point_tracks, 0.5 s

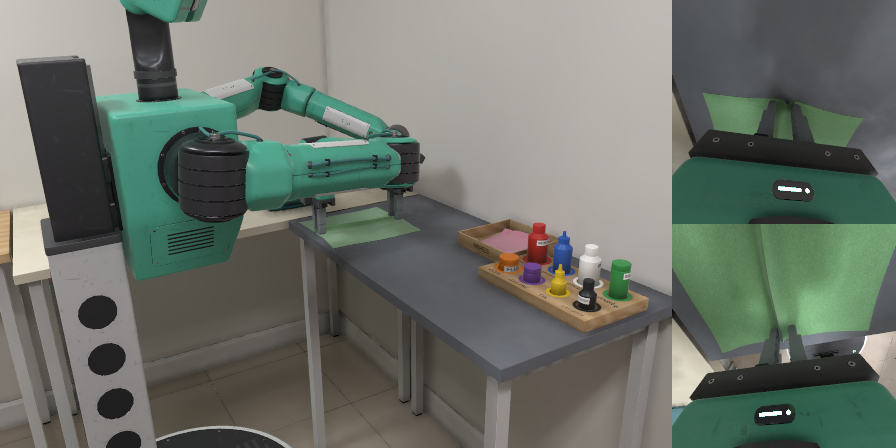R -42 11 1580, 5 94 33, 43 28 -86, 14. L 165 -30 1667, 4 94 33, 44 29 -85, 23. Base. Camera 546, -5 -94 -33
0: (316.4, 183.4, 1.540)
1: (316.3, 225.4, 1.595)
2: (321.6, 229.1, 1.565)
10: (394.0, 170.6, 1.627)
11: (398.2, 214.5, 1.649)
12: (390.2, 210.3, 1.686)
base: (0.000, 0.000, 0.000)

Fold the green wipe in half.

0: (316.5, 184.1, 1.542)
1: (317.0, 226.6, 1.592)
2: (321.1, 229.4, 1.570)
10: (393.5, 171.3, 1.629)
11: (396.1, 214.4, 1.658)
12: (391.3, 211.8, 1.680)
